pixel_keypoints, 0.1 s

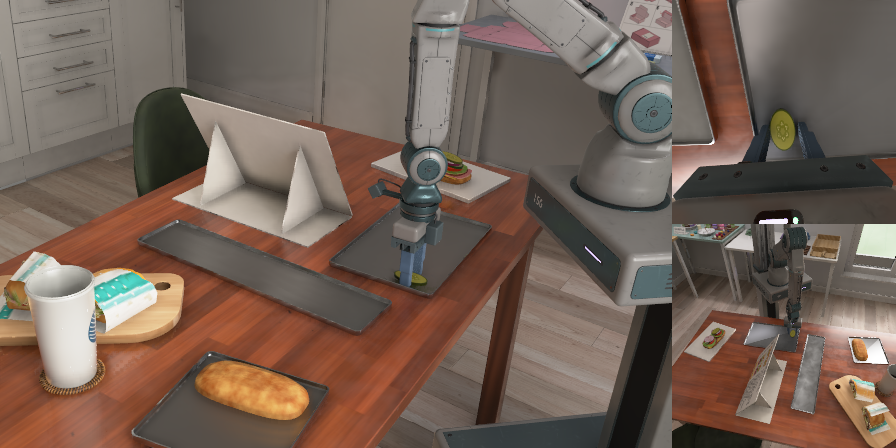R 139 91 1393, -5 89 45, 49 -37 79, 40. Base. Camera 717, 5 -89 -45

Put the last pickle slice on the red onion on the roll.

R580485500 B500500500
